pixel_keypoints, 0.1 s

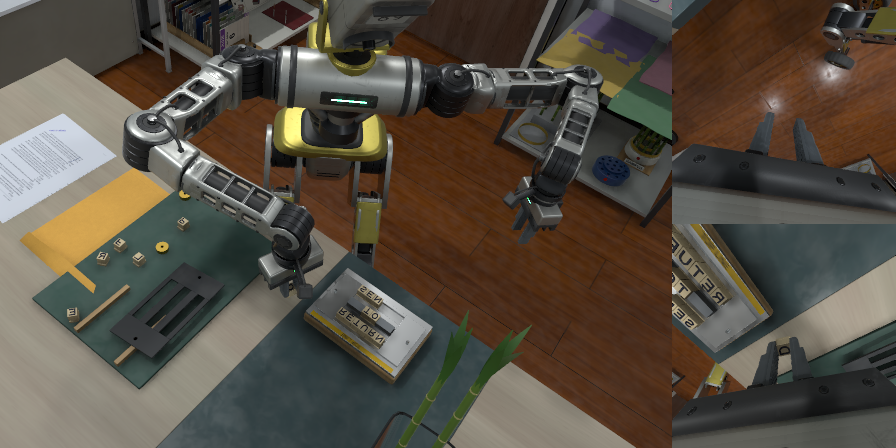R -89 124 1161, -7 57 82, -85 39 -35, 17. L 404 18 1295, -13 63 77, -17 -78 61, 28. Base. Camera 1075, 13 -63 -77

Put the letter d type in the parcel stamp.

R487551504490591504478603505 L704456500679498500686524500 B500500500
